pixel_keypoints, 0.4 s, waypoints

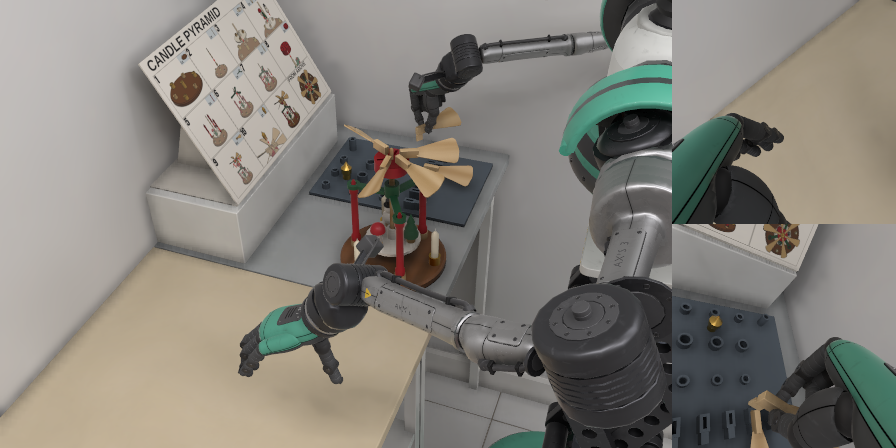R 186 -203 1685, 7 78 62, -53 -50 69, 0, tips 15 40 124, 16 59 125, 7 45 63, -10 42 56, -22 42 51. L -55 196 1121, 6 78 62, 93 17 -31, 96, tips 15 12 123, 21 -106 124, 4 -106 125, -13 -107 122, -28 -104 102. Base. Camera 1075, -6 -78 -62

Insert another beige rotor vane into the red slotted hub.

R574267460582349463569346461t501513495i502487496r500500500l500500500 L450617500498725500421696500 B500500500
